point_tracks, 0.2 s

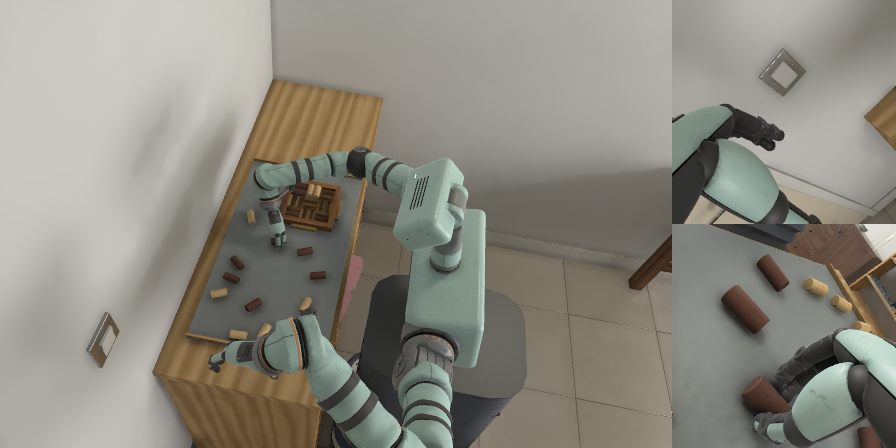R -174 48 1635, -6 60 80, 29 77 -56, 20, tips 13 22 105, 18 55 105, 4 53 106. L -158 254 941, -7 60 79, 98 18 -6, 81, tips 13 10 103, 18 -89 104, 3 -90 105. Base. Camera 1367, 7 -60 -80
0: (277.1, 214.7, 1.540)
1: (276.4, 233.7, 1.646)
2: (279.4, 244.1, 1.624)
3: (0.013, 0.022, 0.105)
4: (0.018, 0.055, 0.105)
5: (0.004, 0.053, 0.106)
10: (239.9, 338.4, 0.846)
11: (272.9, 373.8, 0.938)
12: (217.2, 362.4, 0.944)
13: (0.013, 0.010, 0.103)
14: (0.018, -0.089, 0.104)
15: (0.003, -0.090, 0.105)
base: (0.000, 0.000, 0.000)

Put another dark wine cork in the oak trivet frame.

0: (277.0, 214.6, 1.539)
1: (277.0, 235.8, 1.642)
2: (278.8, 241.9, 1.628)
3: (0.013, 0.022, 0.104)
4: (0.018, 0.050, 0.105)
5: (0.004, 0.052, 0.105)
10: (239.8, 338.5, 0.845)
11: (272.9, 373.8, 0.938)
12: (217.1, 362.5, 0.944)
